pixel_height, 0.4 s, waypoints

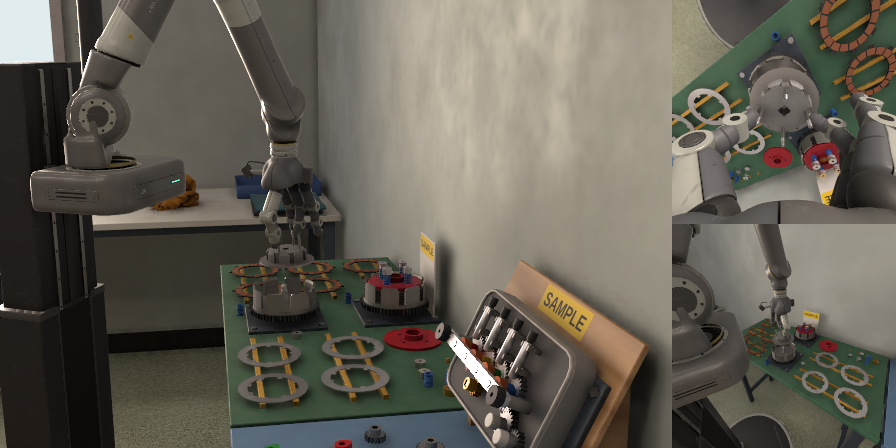R -112 402 1691, 0 100 0, 43 0 90, 65, tips 0 -45 170, 30 94 177, 0 43 172, -30 94 177. Base. Camera 594, 0 22 98, 100 1 0

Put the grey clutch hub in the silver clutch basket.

R283253150500520500485t500519495i500500500m500470490r500500500
